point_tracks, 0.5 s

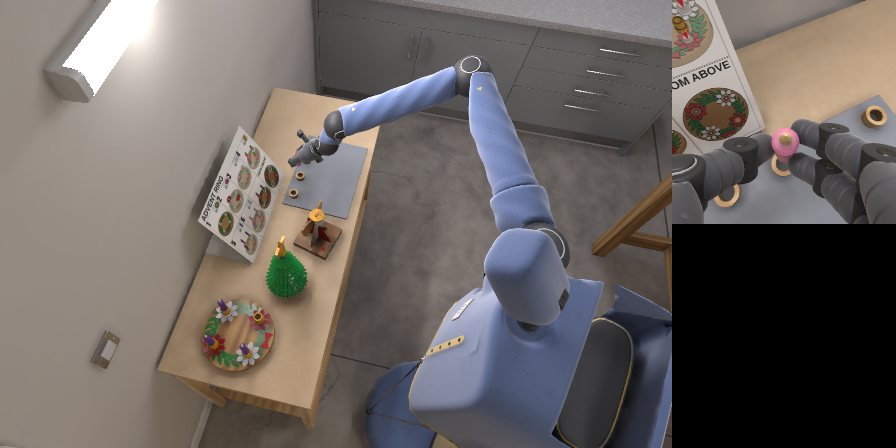R -143 -262 1758, -43 2 90, 71 -61 35, 11, tips 0 -19 177, 15 15 179, -15 15 177. Base. Camera 1576, 1 -49 -87
0: (309.8, 150.1, 1.650)
1: (294.9, 157.3, 1.753)
2: (300.8, 152.8, 1.763)
3: (0.000, -0.019, 0.177)
4: (0.015, 0.015, 0.179)
5: (-0.015, 0.015, 0.177)
base: (0.000, 0.000, 0.000)

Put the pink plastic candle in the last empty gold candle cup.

0: (313.6, 136.8, 1.566)
1: (298.9, 144.6, 1.671)
2: (302.9, 141.5, 1.678)
3: (0.000, -0.012, 0.174)
4: (0.015, 0.008, 0.176)
5: (-0.015, 0.011, 0.176)
